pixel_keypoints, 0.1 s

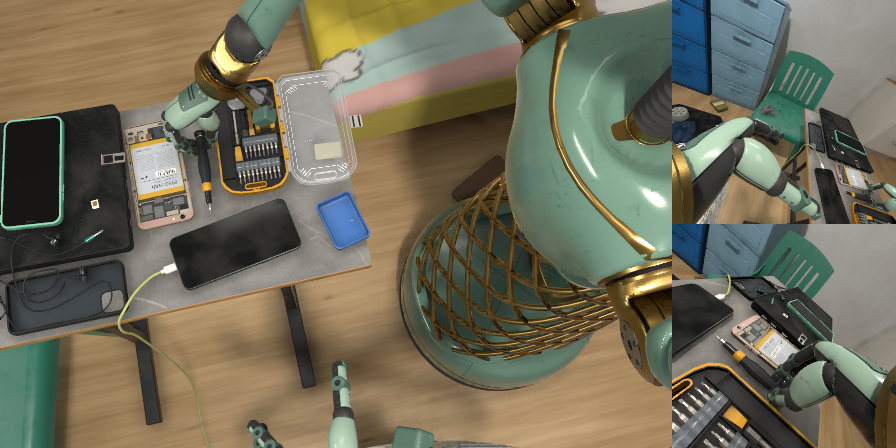R -187 -110 910, 3 43 90, -98 20 -7, 8, tips 13 28 105, 20 48 105, 6 49 106. L -35 166 619, -38 -64 67, 78 -61 -14, 81, tips 13 10 103, 18 -89 104, 3 -89 105. Camera 853, 0 -30 -95

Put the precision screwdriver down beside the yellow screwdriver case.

R342301502372378502356383503t500504499i500499500m500497499 L512899500
